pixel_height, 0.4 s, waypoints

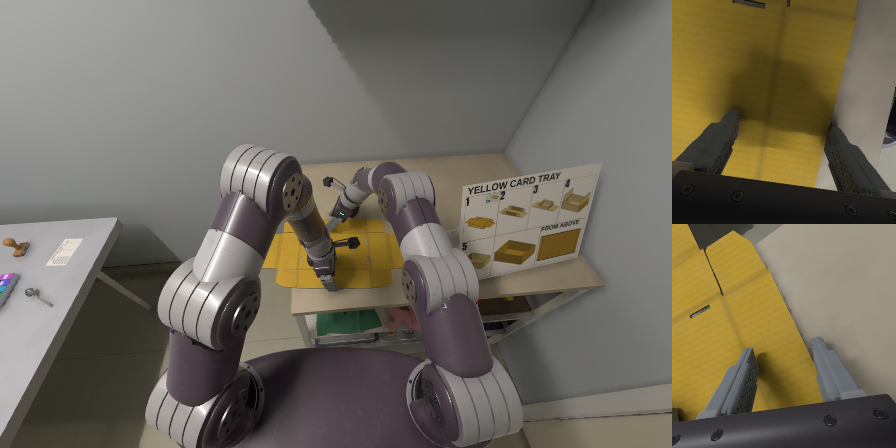R -18 713 575, -47 88 5, 27 9 96, 56. L -11 716 379, 21 98 5, -1 5 -100, 89. Base. Camera 733, 0 79 62, 100 0 0

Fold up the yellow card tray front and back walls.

R329223023500500500499 L331267026501500500499 B500500500
